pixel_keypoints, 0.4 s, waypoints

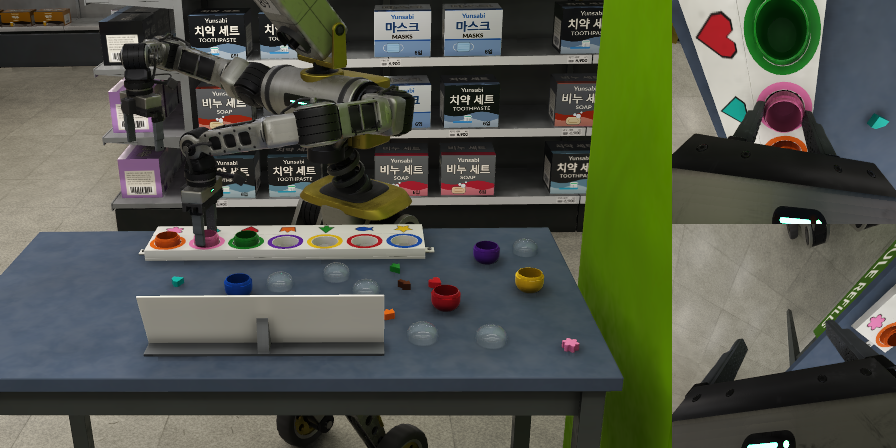R -469 -203 2116, 2 93 38, 71 25 -65, 110. L -286 23 1894, 2 92 38, -28 37 -89, 53. Base. Camera 779, -2 -92 -38

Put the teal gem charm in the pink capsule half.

R304304500295368500325383500 L366439500362527496378505503 B500500500
